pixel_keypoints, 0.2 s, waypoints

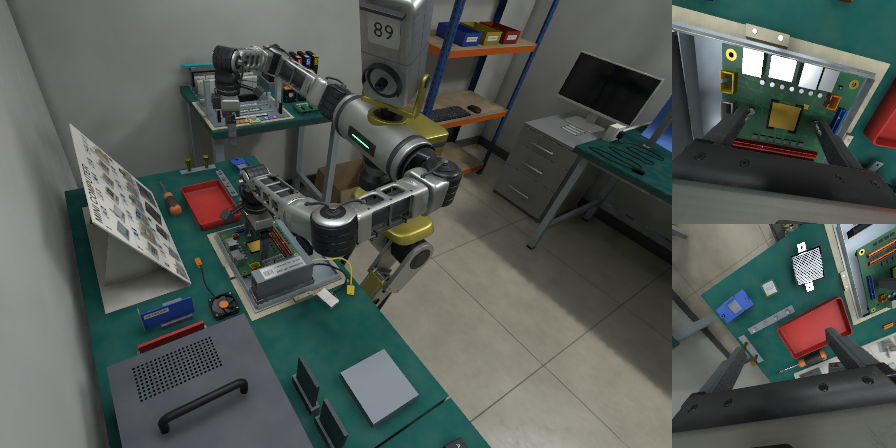R -314 -275 1123, -13 75 64, 29 65 -70, 110. L -219 48 1033, -13 75 64, -52 -60 60, 95. Base. Camera 777, 13 -75 -64

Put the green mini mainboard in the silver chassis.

R392303500 L419476503413509500427545505 B500500500
